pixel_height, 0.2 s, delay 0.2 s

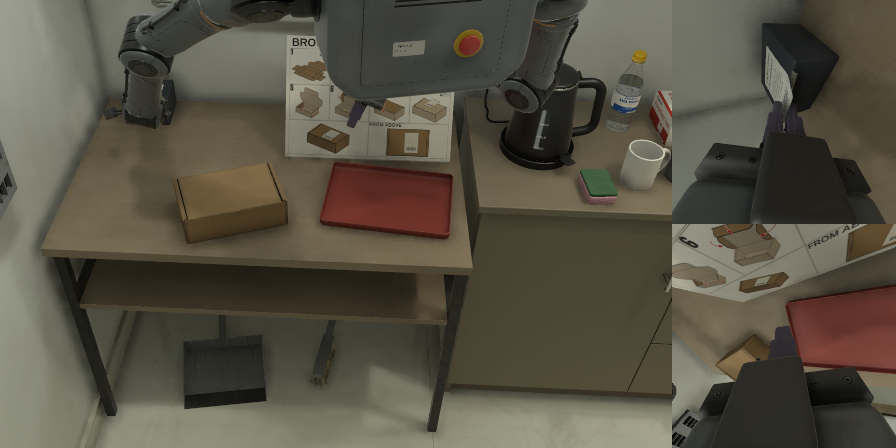R 58 1048 1483, -32 95 7, 92 33 -21, 0. L -481 1110 1636, -33 47 82, -1 87 -50, 8. Base. Camera 1202, 1 68 73, 100 -2 0

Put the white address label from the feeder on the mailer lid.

R352119154 L140102092500500500492 B500500500
